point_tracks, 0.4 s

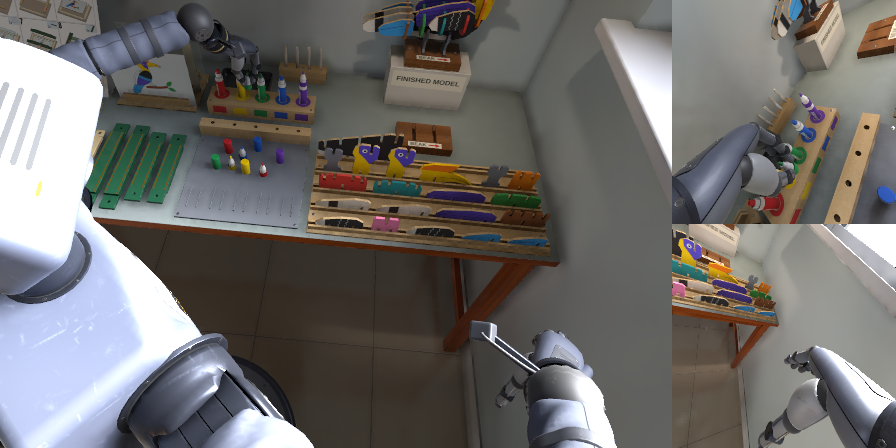R 281 221 663, -7 55 83, 69 -58 44, 96, tips 15 -12 123, 21 106 124, 4 106 125, -13 107 122, -28 104 102. L -224 -364 1107, -7 54 84, -62 64 -46, 6, tips 15 -37 124, 24 -57 125, 6 -59 126, -10 -40 58, -21 -40 53. Base. Camera 1649, 6 -55 -83
0: (560.7, 343.9, 0.563)
1: (501.4, 398.6, 0.638)
2: (540.2, 343.0, 0.688)
3: (0.015, -0.012, 0.123)
4: (0.021, 0.106, 0.124)
5: (0.004, 0.106, 0.125)
6: (-0.013, 0.107, 0.122)
7: (-0.028, 0.104, 0.102)
10: (240.4, 35.3, 1.006)
11: (242.0, 80.9, 1.101)
12: (249.5, 75.8, 1.113)
13: (0.015, -0.037, 0.124)
14: (0.024, -0.057, 0.125)
15: (0.006, -0.059, 0.126)
16: (-0.010, -0.040, 0.058)
17: (-0.021, -0.040, 0.053)
base: (0.000, 0.000, 0.000)

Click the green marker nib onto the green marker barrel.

0: (560.8, 344.0, 0.564)
1: (501.5, 398.7, 0.638)
2: (540.3, 343.1, 0.689)
10: (252.8, 18.8, 1.016)
11: (254.1, 64.3, 1.113)
12: (260.2, 60.9, 1.122)
13: (0.016, -0.048, 0.121)
14: (0.023, -0.052, 0.124)
15: (0.006, -0.052, 0.123)
16: (-0.010, -0.041, 0.057)
17: (-0.021, -0.040, 0.052)
